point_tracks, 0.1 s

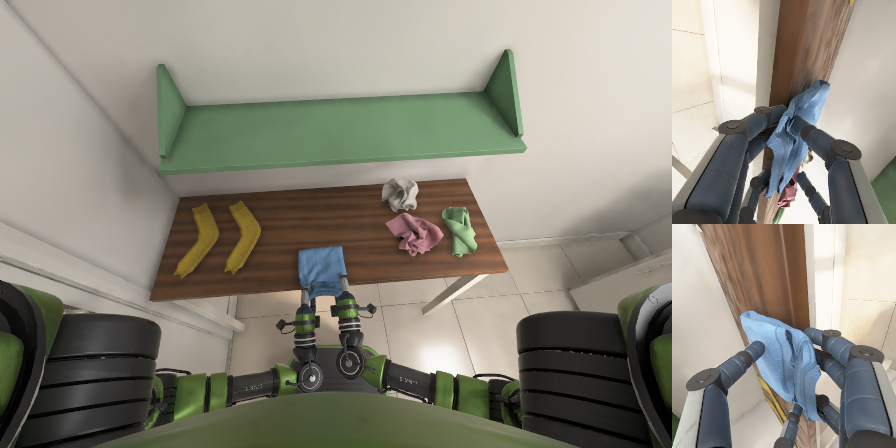R 16 195 808, -13 -40 91, -2 92 40, 41, tips 0 -30 145, 12 29 146, -12 28 146. L -89 219 811, -1 -53 85, -11 -85 -52, 1, tips 0 13 146, 12 -5 147, -12 -4 147. Base. Camera 1612, 0 -52 -85
0: (346.3, 309.7, 0.699)
1: (340.2, 275.3, 0.796)
2: (339.6, 290.9, 0.820)
3: (0.000, -0.030, 0.145)
4: (0.012, 0.029, 0.146)
5: (-0.012, 0.028, 0.146)
10: (304.2, 322.6, 0.709)
11: (307.1, 288.3, 0.805)
12: (308.1, 292.8, 0.816)
13: (0.000, 0.013, 0.146)
14: (0.012, -0.005, 0.147)
15: (-0.012, -0.004, 0.147)
base: (0.000, 0.000, 0.000)

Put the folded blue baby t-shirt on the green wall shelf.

0: (346.2, 306.1, 0.696)
1: (340.1, 273.4, 0.797)
2: (339.7, 289.7, 0.818)
4: (0.012, 0.030, 0.146)
10: (304.2, 322.6, 0.709)
11: (307.1, 288.5, 0.806)
12: (308.1, 292.9, 0.817)
13: (0.000, -0.014, 0.131)
14: (0.012, 0.015, 0.137)
15: (-0.012, 0.014, 0.137)
